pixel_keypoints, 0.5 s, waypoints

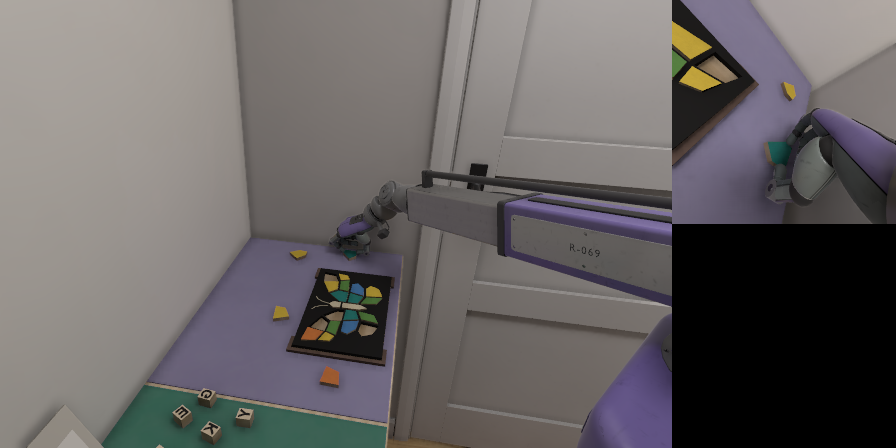R 41 83 1220, 2 78 63, -97 -12 19, 13, tips 17 24 104, 17 71 104, 6 34 83, -9 30 75, -18 32 67. Base. Camera 650, 2 -88 -47

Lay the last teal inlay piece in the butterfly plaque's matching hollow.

R513489495517540497510539495t501507498i501494498m501497492r500498493l501499495 B500500500
